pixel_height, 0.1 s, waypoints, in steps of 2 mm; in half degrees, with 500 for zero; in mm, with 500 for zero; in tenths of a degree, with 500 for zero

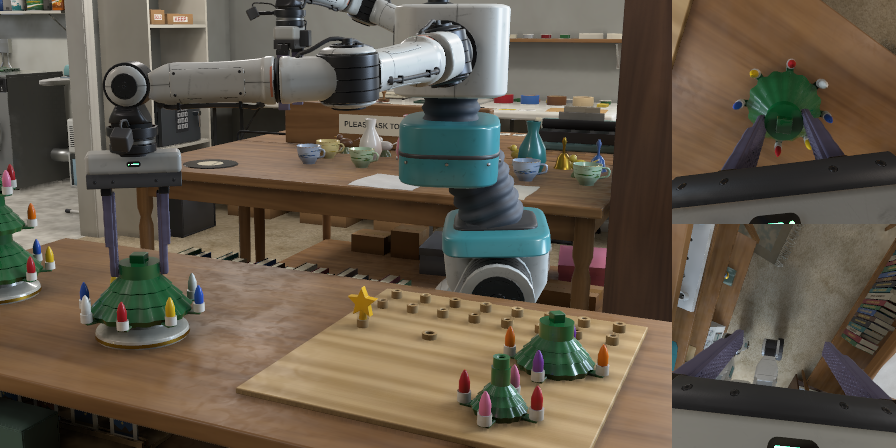R -101 171 1953, 0 100 0, 17 0 99, 128. L -283 339 1196, 0 100 0, -98 0 -21, 57. Base. Camera 1203, 0 23 97, 100 0 0

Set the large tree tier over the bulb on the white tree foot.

R290101516 L139265431499499500518 B500500500
